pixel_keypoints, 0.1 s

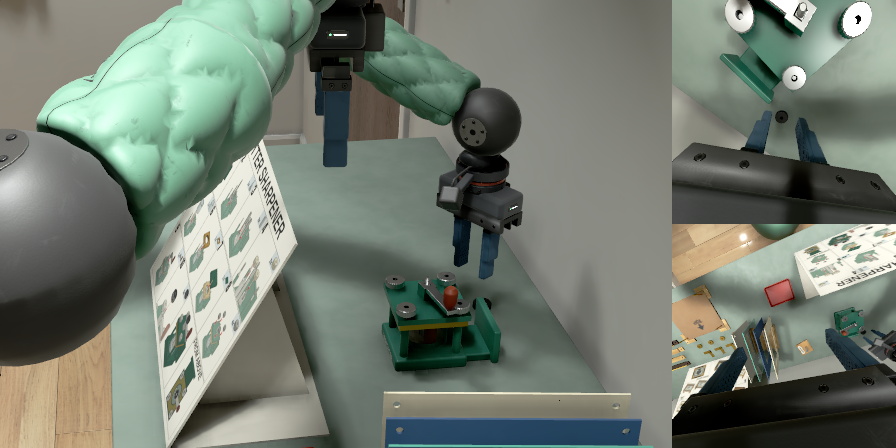R -5 -90 1036, -2 89 46, -7 -46 88, 110. L 188 53 1533, -2 88 47, -68 -36 64, 35. Camera 845, 2 -89 -46

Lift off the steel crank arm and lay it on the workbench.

R496165500 L634418480621526483634553478
